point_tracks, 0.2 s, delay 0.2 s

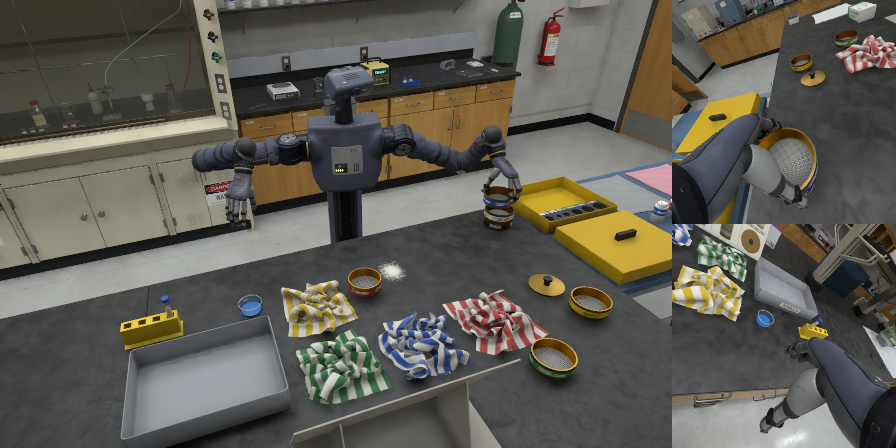R -293 -30 1445, 6 85 52, -19 52 -83, 96, tips 15 -12 123, 21 106 124, 4 106 125, -13 107 122, -28 104 102. L 591 -106 1579, -18 92 35, -64 -38 67, 96, tips 15 12 123, 21 -105 124, 4 -102 125, -13 -99 122, -28 -97 105. Base. Camera 899, -5 -85 -52
0: (241.0, 181.7, 1.382)
1: (253.1, 205.6, 1.493)
2: (240.7, 223.2, 1.396)
3: (0.015, -0.012, 0.123)
4: (0.021, 0.106, 0.124)
5: (0.004, 0.106, 0.125)
6: (-0.013, 0.107, 0.122)
7: (-0.028, 0.104, 0.102)
10: (507.8, 162.2, 1.536)
11: (483.4, 188.8, 1.618)
12: (511.7, 199.6, 1.540)
13: (0.015, 0.012, 0.123)
14: (0.021, -0.105, 0.124)
15: (0.004, -0.102, 0.125)
16: (-0.013, -0.099, 0.122)
17: (-0.028, -0.097, 0.105)
base: (0.000, 0.000, 0.000)

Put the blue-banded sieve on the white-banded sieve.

0: (240.9, 181.8, 1.382)
1: (253.0, 205.7, 1.493)
2: (240.6, 223.3, 1.396)
10: (509.7, 164.3, 1.549)
11: (486.7, 191.2, 1.626)
12: (512.9, 200.9, 1.556)
13: (0.016, -0.027, 0.127)
14: (0.019, -0.082, 0.129)
15: (0.005, -0.088, 0.125)
16: (-0.012, -0.096, 0.122)
17: (-0.028, -0.098, 0.105)
